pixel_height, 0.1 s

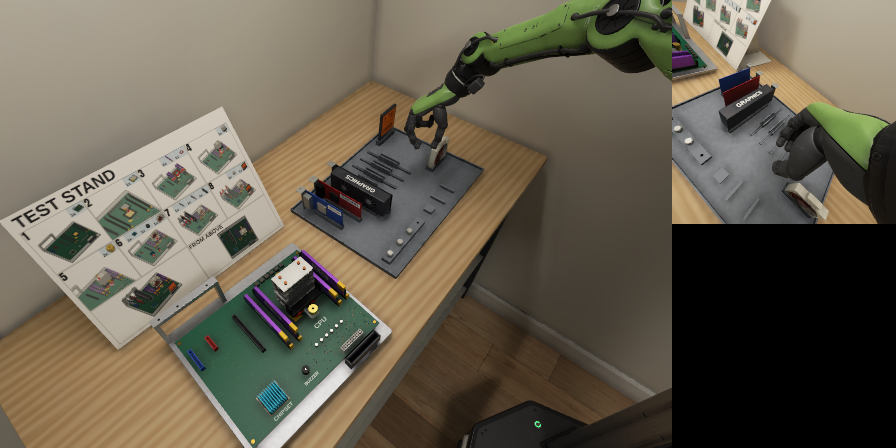R 210 595 726, 8 97 -24, -92 17 35, 22, tips 15 28 124, 24 65 125, 6 66 125, -10 40 66. Base. Camera 730, 0 78 63, 100 0 0

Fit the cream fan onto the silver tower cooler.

R435132132509516499501t500499500i500500500m500500500r499500500 B500500500
